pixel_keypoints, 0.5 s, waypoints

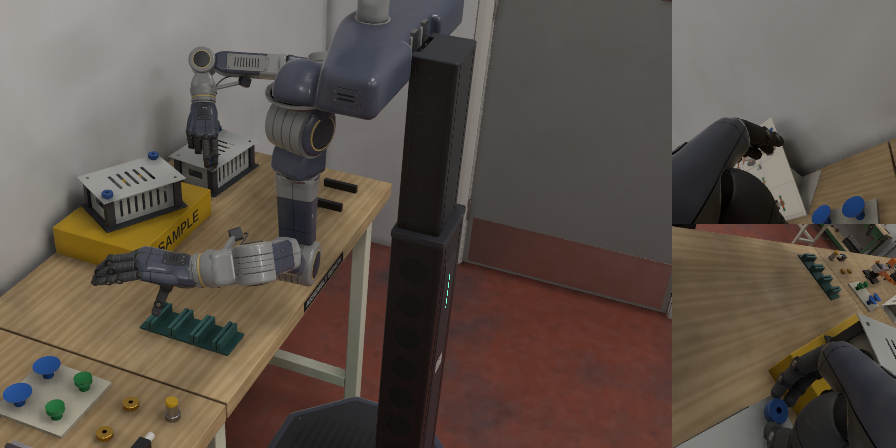R -307 -160 2192, -4 84 53, 9 54 -84, 22, tips 15 28 124, 24 66 125, 6 65 125, -10 40 60, -22 40 54. L -356 116 1535, -67 61 43, 74 59 32, 96, tips 15 12 123, 21 -106 124, 4 -106 125, -13 -107 122, -28 -104 102. Base. Camera 2009, 4 -84 -54

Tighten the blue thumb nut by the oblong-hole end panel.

R374336500376397499376407502t500500500i500499500m500500500r500500501l500499501 L336537500322627500268570500 B500500500
